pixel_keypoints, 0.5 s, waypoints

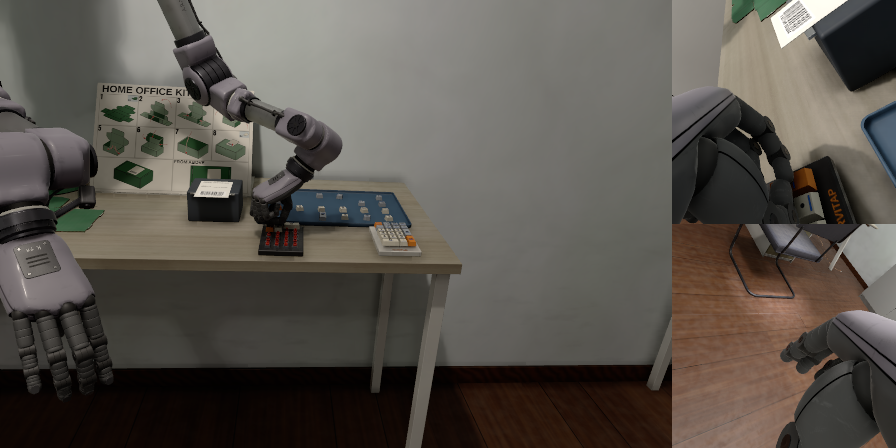R -297 146 568, -6 92 38, 70 31 -64, 96, tips 15 -12 123, 26 105 124, 5 106 125, -16 106 122, -40 102 103. L -149 6 1118, -6 92 38, 97 -3 24, 0, tips 15 -40 107, 21 -49 108, 5 -43 69, -11 -41 61, -27 -38 55. Base. Camera 460, 6 -92 -38

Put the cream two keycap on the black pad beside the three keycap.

R225547500 L454395577459466576446468571t500512502i502485502m500500505r500500506l500500505 B500500500
